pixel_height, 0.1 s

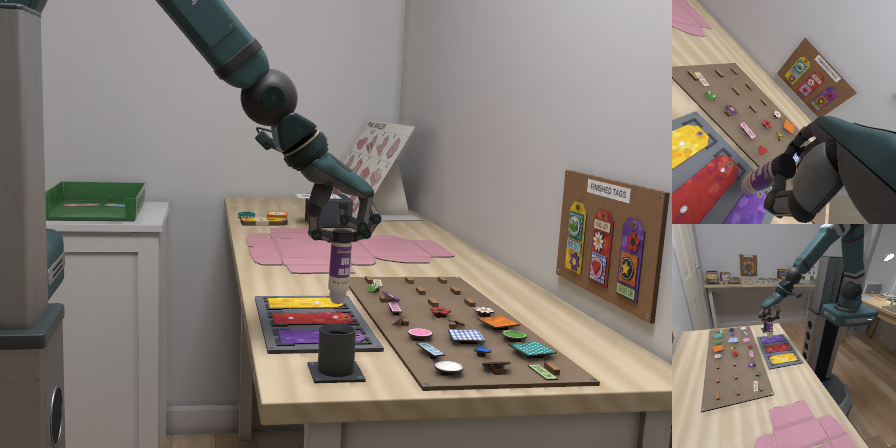R 18 216 1072, 1 100 0, 97 -1 25, 13, tips 17 27 107, 18 66 108, 6 45 63. Base. Camera 343, 1 17 99, 100 -4 0

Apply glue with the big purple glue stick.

R342240142500511500487t501506498i501492496m500500500
